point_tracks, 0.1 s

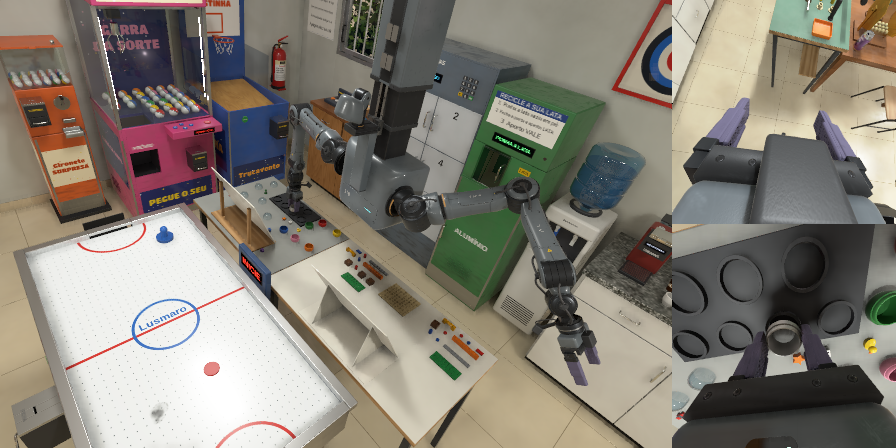R -243 -96 2208, -12 79 60, 64 52 -57, 47. L 698 405 1068, 38 92 4, -73 33 -60, 94. Base. Camera 1322, 13 -79 -60
0: (293.9, 188.6, 2.137)
1: (289.3, 203.4, 2.227)
2: (296.1, 209.3, 2.189)
10: (571.0, 329.5, 1.063)
11: (579.1, 380.7, 1.034)
12: (593.1, 357.8, 1.102)
base: (0.000, 0.000, 0.000)

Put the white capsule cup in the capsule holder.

0: (293.8, 189.4, 2.140)
1: (289.6, 204.4, 2.229)
2: (295.7, 209.7, 2.194)
10: (571.0, 329.5, 1.063)
11: (579.1, 380.7, 1.034)
12: (593.1, 357.7, 1.102)
